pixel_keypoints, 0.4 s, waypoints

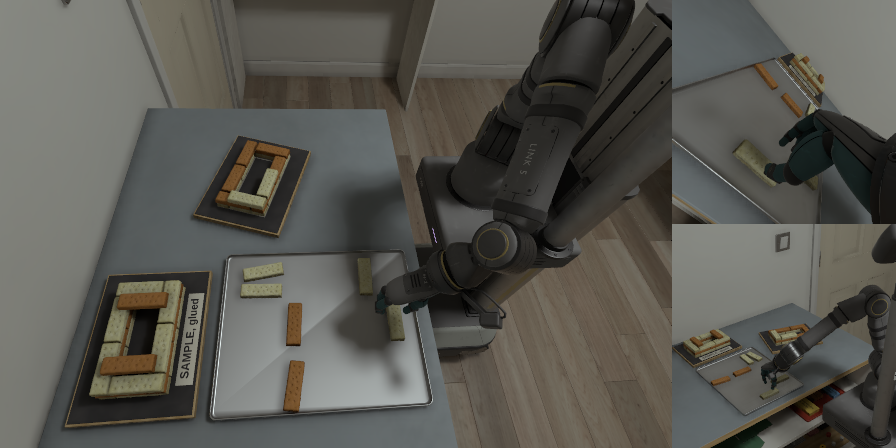R 99 145 613, -8 55 83, -100 0 -9, 18, tips 12 18 104, 13 61 105, 6 37 62. Base. Camera 631, 6 -55 -83

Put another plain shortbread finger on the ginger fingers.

R579593520570634517551636517t499500500i500499500m500500500
